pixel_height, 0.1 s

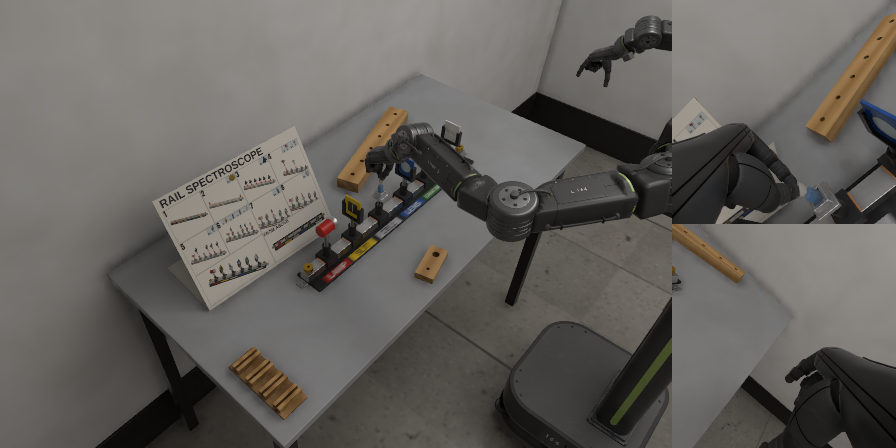R 782 903 1531, -1 100 0, -74 0 68, 52, tips 13 -4 105, 12 83 105, 6 36 62, -8 34 55, -18 33 50. L 111 938 1116, -1 100 1, 73 1 -68, 0, tips 12 -34 104, 14 -43 105, 5 -36 58, -8 -35 51, -18 -34 47. Base. Camera 1113, 0 71 71, 100 1 0

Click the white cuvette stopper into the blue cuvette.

R591077211500500500501t500500500i500500500m500500500r500500500l500500500 L380175175499500499500t500498499i500502499m500500500r500500500l500500500 B500500500
